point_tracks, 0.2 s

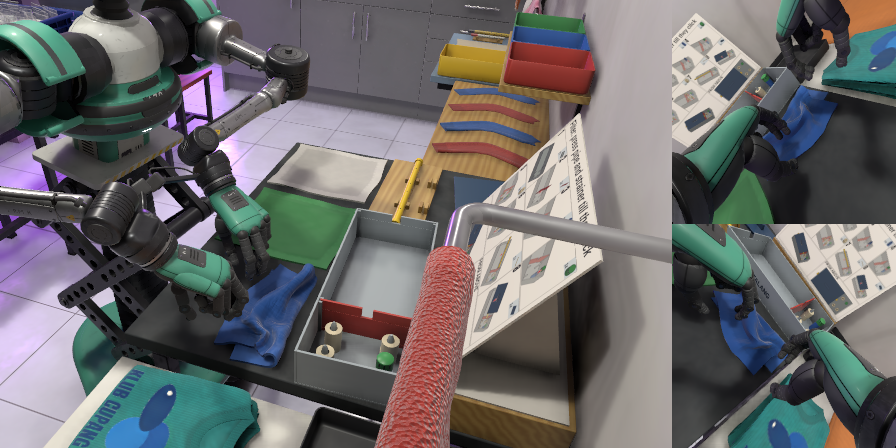R -191 131 800, -5 82 58, 98 -5 17, 40, tips 14 19 125, 24 74 125, 7 74 125, -9 40 66, -21 39 60. L -164 73 936, 5 88 48, -72 -30 62, 40, tips 15 -19 125, 24 -74 126, 6 -74 126, -10 -40 66, -21 -39 59. Base. Camera 664, 4 -82 -57
0: (201.8, 247.2, 0.731)
1: (188.6, 311.3, 0.795)
2: (229.1, 308.2, 0.805)
3: (0.014, 0.019, 0.125)
4: (0.024, 0.074, 0.125)
5: (0.007, 0.074, 0.125)
6: (-0.009, 0.040, 0.066)
7: (-0.021, 0.039, 0.060)
10: (232.7, 203.6, 0.878)
11: (232.3, 258.3, 0.954)
12: (253.1, 270.1, 0.917)
13: (0.015, -0.019, 0.125)
14: (0.024, -0.074, 0.126)
15: (0.006, -0.074, 0.126)
16: (-0.010, -0.040, 0.066)
17: (-0.021, -0.039, 0.059)
base: (0.000, 0.000, 0.000)

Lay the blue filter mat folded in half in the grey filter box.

0: (202.0, 247.3, 0.731)
1: (188.8, 311.4, 0.795)
2: (229.2, 308.3, 0.805)
3: (0.015, 0.019, 0.125)
4: (0.024, 0.075, 0.125)
5: (0.007, 0.073, 0.125)
10: (233.6, 208.6, 0.878)
11: (231.4, 261.1, 0.957)
12: (252.3, 274.3, 0.921)
13: (0.015, -0.019, 0.124)
15: (0.006, -0.075, 0.125)
